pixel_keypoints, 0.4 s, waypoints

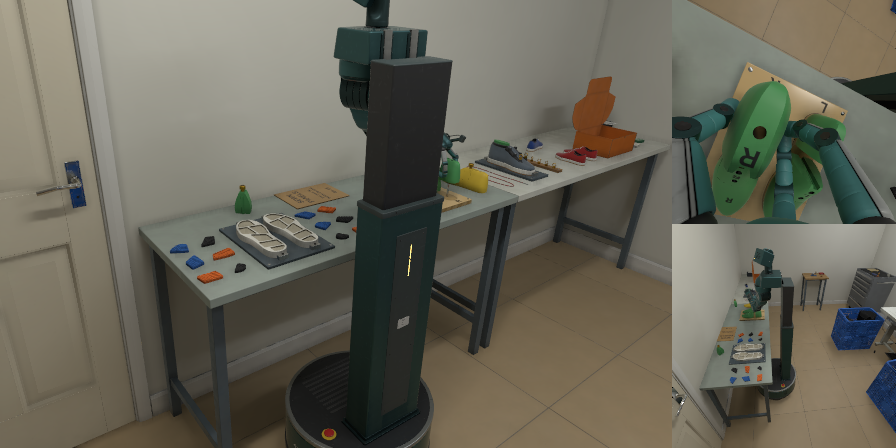R 418 -195 2043, 18 98 12, -84 21 -51, 35, tips 0 -64 152, 5 3 151, -8 4 153. Base. Camera 776, 3 -91 -42

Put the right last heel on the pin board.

R600381502609426501601428504t500524498i492486491m512483489 B500500500
